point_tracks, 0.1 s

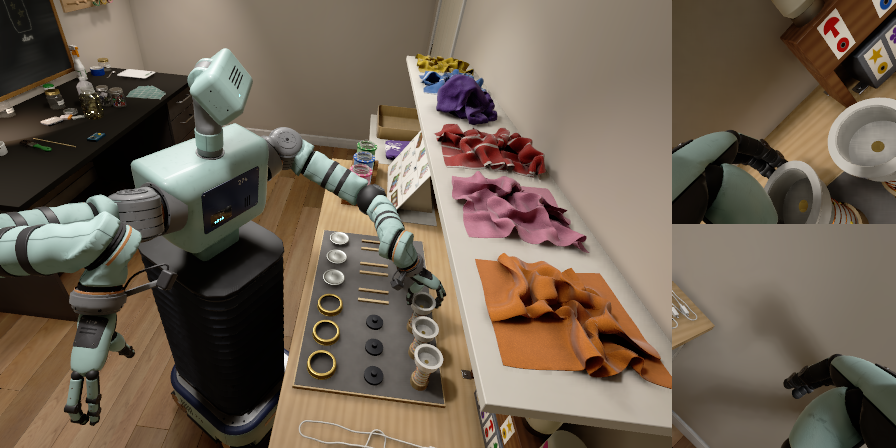R -322 228 540, -7 79 61, -9 60 -79, 81, tips 13 -10 103, 18 89 104, 3 90 105. L 222 201 970, -8 79 61, -100 -6 -4, 54, tips 13 -7 104, 20 -76 105, 5 -73 105. Base. Camera 852, 7 -79 -61
0: (82.1, 330.1, 0.467)
1: (128.7, 351.4, 0.580)
2: (88.5, 417.4, 0.500)
3: (0.013, -0.010, 0.103)
4: (0.018, 0.089, 0.104)
5: (0.003, 0.090, 0.105)
10: (432.3, 267.5, 0.897)
11: (407.1, 300.3, 0.968)
12: (435.6, 301.8, 0.971)
13: (0.013, -0.007, 0.104)
14: (0.020, -0.076, 0.105)
15: (0.005, -0.073, 0.105)
base: (0.000, 0.000, 0.000)

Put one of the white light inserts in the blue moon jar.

0: (82.1, 330.2, 0.467)
1: (128.6, 351.5, 0.580)
2: (88.5, 417.5, 0.500)
10: (432.3, 267.4, 0.896)
11: (410.6, 300.4, 0.968)
12: (432.3, 301.6, 0.970)
13: (0.013, -0.019, 0.103)
14: (0.019, -0.072, 0.105)
15: (0.005, -0.068, 0.104)
